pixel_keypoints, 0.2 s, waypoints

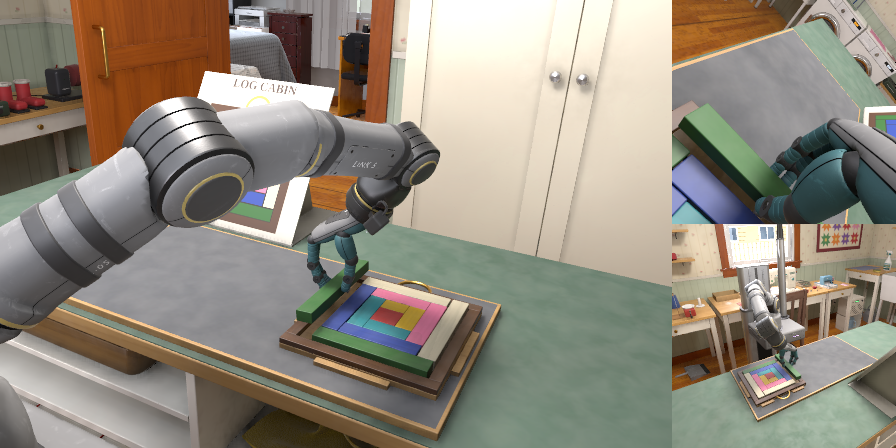R -4 81 830, 5 93 36, -89 -12 44, 19, tips 13 21 105, 18 53 106, 3 53 106. Base. Camera 466, 4 -92 -39

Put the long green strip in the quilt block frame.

R491471504503594507487589499t500511498i500494498m500496499 B500500500
